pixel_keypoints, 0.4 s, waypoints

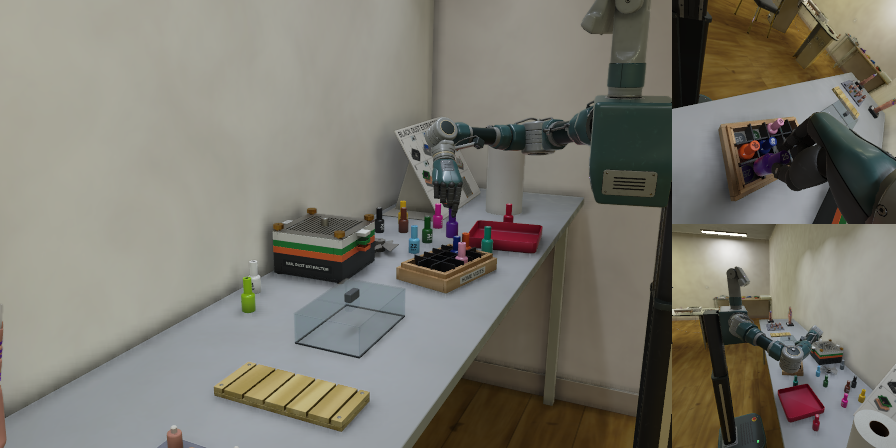R 313 -35 1789, 3 97 25, 2 25 -97, 5, tips 15 33 124, 15 62 125, 7 45 63, -10 42 56, -22 42 51. Base. Camera 1488, -2 -96 -27

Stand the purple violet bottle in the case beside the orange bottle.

R614421504614485502614488506t501513496i502486496m500499501r500500500l501500500 B500500500
